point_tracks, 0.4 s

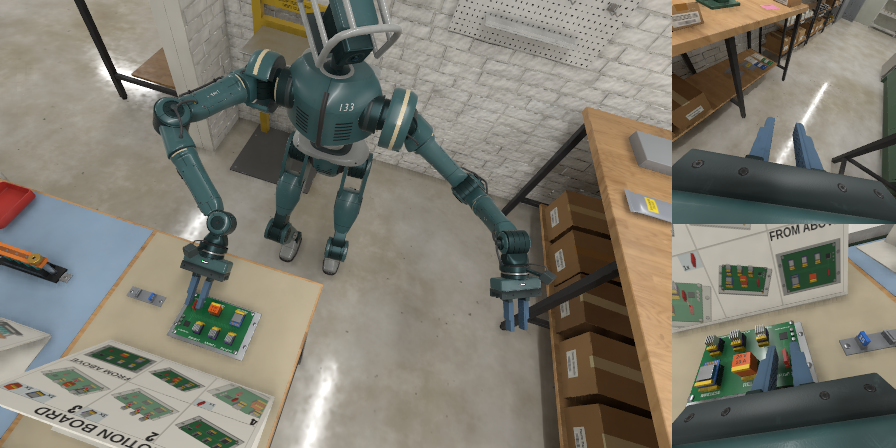R -355 195 830, -32 95 -3, -95 -32 3, 18. L 454 254 830, 4 100 1, -98 4 -19, 27. Base. Camera 888, 13 -54 -83
0: (209.6, 255.2, 0.834)
1: (201.0, 303.0, 0.830)
2: (186.8, 298.1, 0.831)
10: (513.9, 276.6, 0.828)
11: (507.4, 325.2, 0.825)
12: (523.7, 323.3, 0.834)
base: (0.000, 0.000, 0.000)

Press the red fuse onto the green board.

0: (209.3, 253.8, 0.829)
1: (200.6, 301.9, 0.825)
2: (186.5, 296.9, 0.826)
10: (513.8, 276.6, 0.829)
11: (507.4, 325.2, 0.825)
12: (523.7, 323.3, 0.834)
